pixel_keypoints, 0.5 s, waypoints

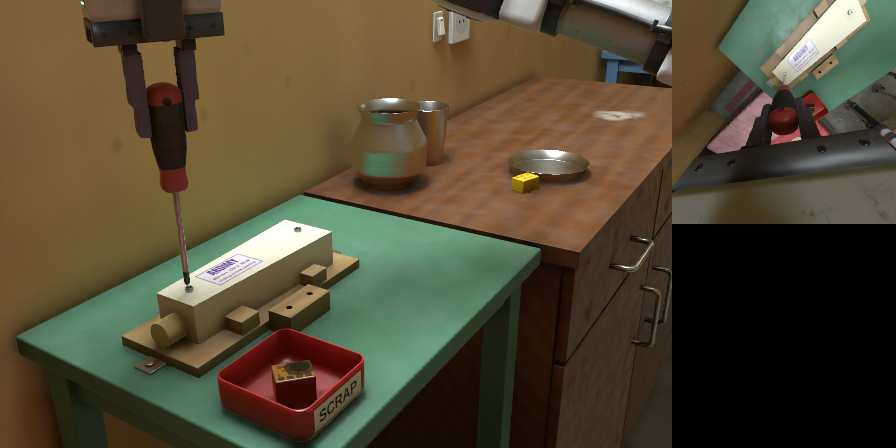R -155 -95 660, 3 92 39, 90 -19 39, 31. Base. Camera 1179, -3 -92 -39

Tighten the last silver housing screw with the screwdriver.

R317145503316354495352339510
